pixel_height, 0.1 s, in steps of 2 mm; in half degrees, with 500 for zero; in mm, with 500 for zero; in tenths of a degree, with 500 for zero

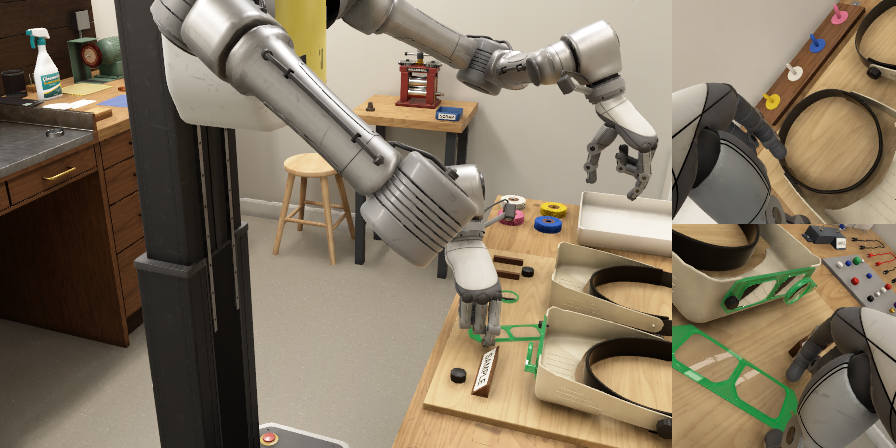R 227 588 902, 3 100 1, 8 0 -100, 30, tips 14 19 122, 17 83 124, 6 47 78, -11 44 69. L 472 401 1073, -11 99 12, -76 -16 63, 36, tips 13 -15 134, 17 -87 135, 7 -47 80, -11 -43 71. Base. Camera 1466, 0 40 91, 100 0 0

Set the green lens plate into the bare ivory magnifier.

R479329441500500500501t500500500i500500500m500500502r500500502 L611183532500500500501t500501500i500499500m500500500r500500500 B500500500
